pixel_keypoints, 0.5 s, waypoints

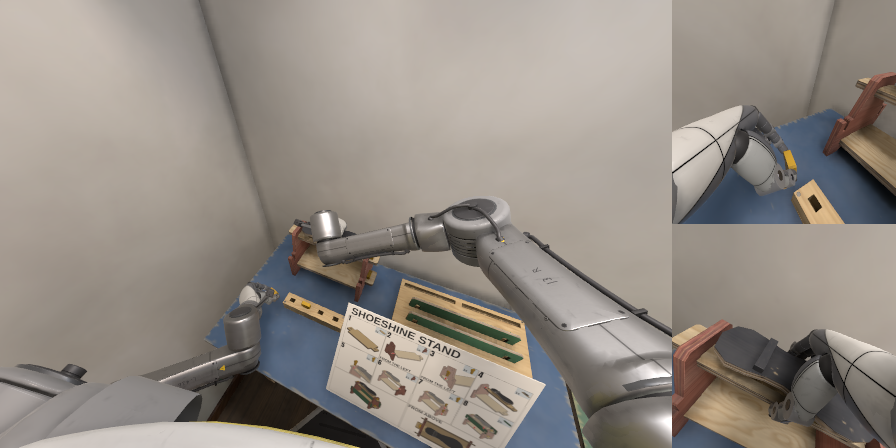R -24 63 819, -13 65 75, 42 -64 64, 52, tips 13 16 134, 25 84 136, 7 84 135, -11 85 131. L -220 233 764, 39 23 89, 79 40 -46, 16, tips 15 -28 134, 16 -72 135, 7 -49 68, -11 -47 60. Base. Camera 805, 0 -70 -71

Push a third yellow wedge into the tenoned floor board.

R497491499489532506496516494t499532493i499485497m500490497r500496500 L402584547434593525431587520t500492499i502508498m500500500r500501500 B500500500
